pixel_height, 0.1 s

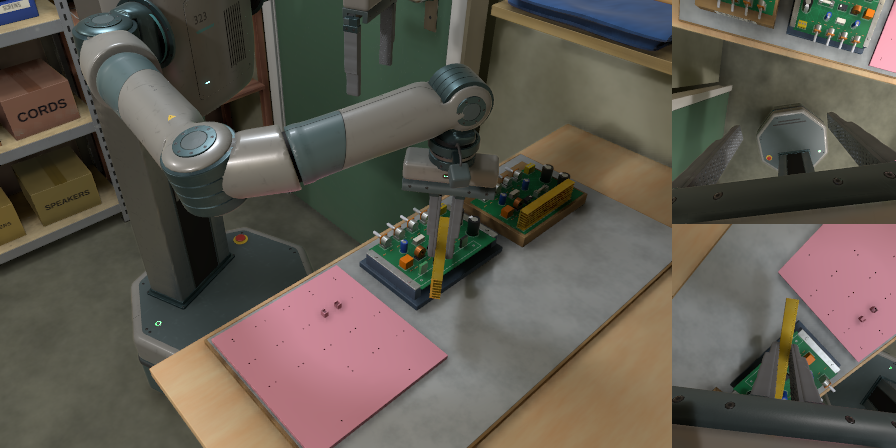R 150 625 696, 0 100 0, -98 0 21, 15. L 53 489 1033, 0 100 0, -47 0 -88, 128. Base. Camera 753, -2 64 77, 100 2 0

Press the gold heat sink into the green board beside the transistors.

R449233124500555500485 L369072265 B500500500
